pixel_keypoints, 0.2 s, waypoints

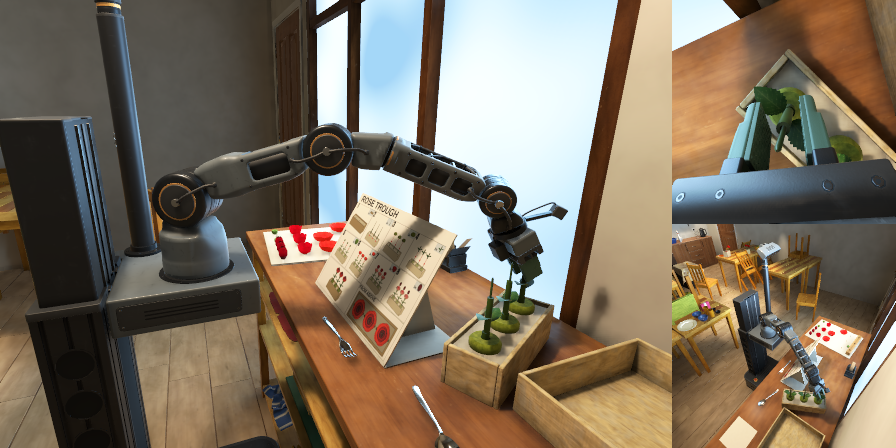R 406 96 832, 49 81 33, 17 28 -94, 29. Base. Camera 500, 0 -96 -28

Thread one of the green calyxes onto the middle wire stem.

R660484493673546493687559493 B500500500
